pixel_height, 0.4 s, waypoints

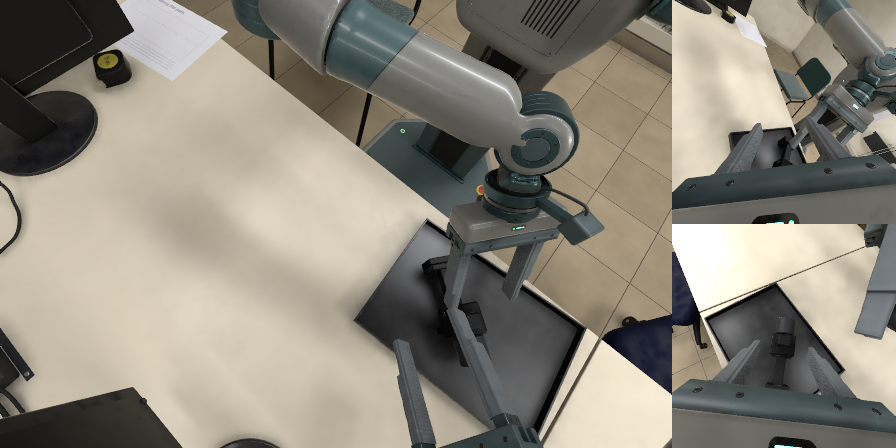R 245 486 67, 11 84 -53, -98 1 -19, 86. L 139 428 7, -8 44 89, 61 -68 40, 80. Camera 633, 4 94 35, 100 -4 0

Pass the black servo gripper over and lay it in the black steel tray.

R490290176500500500500 L428335205
